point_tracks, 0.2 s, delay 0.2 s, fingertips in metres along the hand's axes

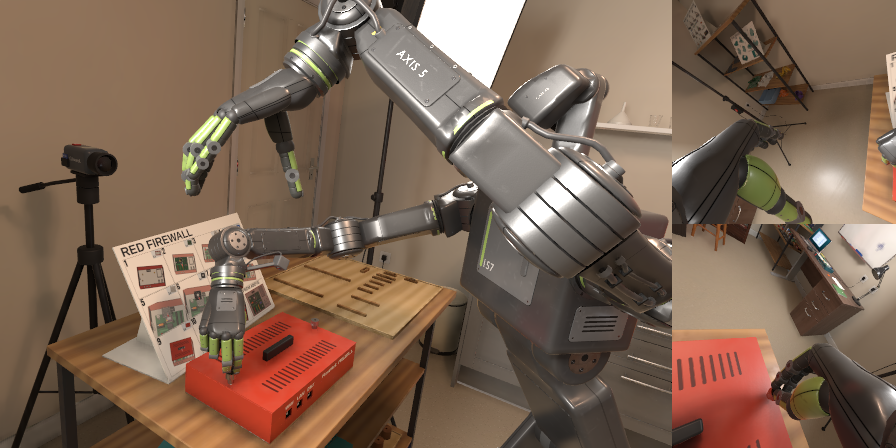R -193 258 759, -11 96 25, 20 27 -94, 0, tips 16 43 123, 25 55 126, 7 52 125, -10 42 59, -21 40 54. L -105 -45 490, -11 96 25, 97 4 25, 96, tips 15 12 123, 21 -106 124, 4 -106 125, -13 -107 122, -28 -104 102. Base. Camera 568, 11 -96 -25
0: (233.1, 303.5, 0.729)
1: (230.5, 359.8, 0.769)
2: (230.0, 366.2, 0.750)
3 thumb: (0.016, 0.043, 0.123)
4 index: (0.025, 0.055, 0.126)
5 middle: (0.007, 0.052, 0.125)
6 ring: (-0.010, 0.042, 0.059)
7 little: (-0.021, 0.040, 0.054)
10: (252.1, 78.7, 0.460)
11: (294.9, 187.8, 0.504)
12: (195.1, 181.5, 0.475)
13 thumb: (0.015, 0.012, 0.123)
14 index: (0.021, -0.106, 0.124)
15 middle: (0.004, -0.106, 0.125)
16 ring: (-0.013, -0.107, 0.122)
17 little: (-0.028, -0.104, 0.102)
base: (0.000, 0.000, 0.000)

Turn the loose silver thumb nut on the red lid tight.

0: (232.7, 307.2, 0.731)
1: (229.6, 363.1, 0.771)
2: (230.4, 369.5, 0.753)
3 thumb: (0.016, 0.045, 0.123)
4 index: (0.023, 0.049, 0.124)
5 middle: (0.007, 0.051, 0.124)
6 ring: (-0.010, 0.041, 0.060)
10: (252.9, 78.4, 0.459)
11: (295.6, 187.7, 0.504)
12: (195.8, 181.4, 0.474)
